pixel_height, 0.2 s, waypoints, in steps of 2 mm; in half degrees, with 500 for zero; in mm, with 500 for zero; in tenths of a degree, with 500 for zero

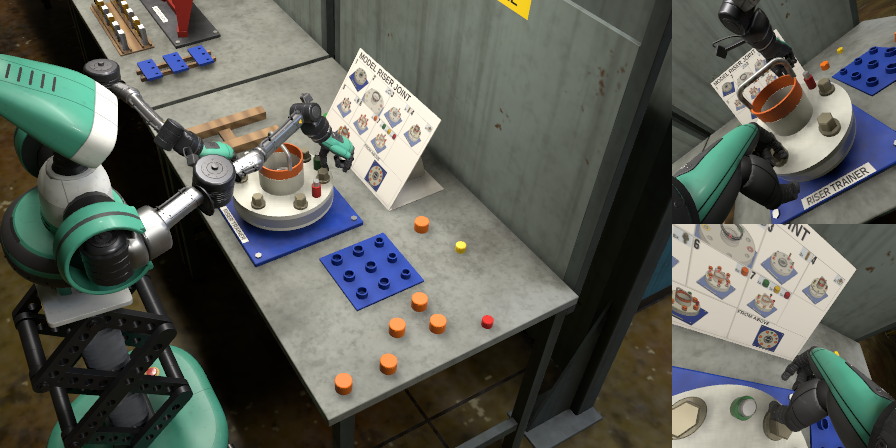R -8 1264 1512, -13 99 -1, 98 13 17, 21, tips 17 24 124, 15 75 125, 6 43 74, -10 40 66, -21 39 60. L -293 1259 1458, 13 99 0, -87 12 -48, 22, tips 15 -19 124, 16 -69 125, 6 -43 74, -10 -40 66, -21 -39 60. Base. Camera 2220, 0 70 72, 100 1 0

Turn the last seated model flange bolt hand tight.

R334167478500500500504t498495500i500499500m499500500r500500500l500500500 L228179481500500500502t500500500i499495501m500500500r500500500l500500500 B500500500
